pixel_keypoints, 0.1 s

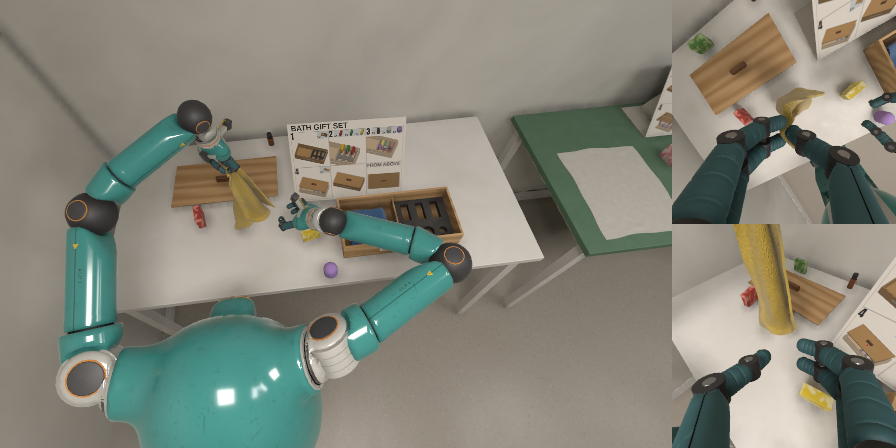R -150 -31 1042, -61 -10 79, 62 -68 39, 28, tips 0 -23 145, 12 22 146, -12 21 146. L -312 -161 961, -1 31 95, 89 44 -14, 0, tips 0 10 145, 12 -5 147, -12 -4 147. Base. Camera 1101, -2 -50 -86

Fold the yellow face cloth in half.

R470488511446489511454476508t500500500i500500500m500500500 L376381500t500475486i500520489m500521489 B500500500
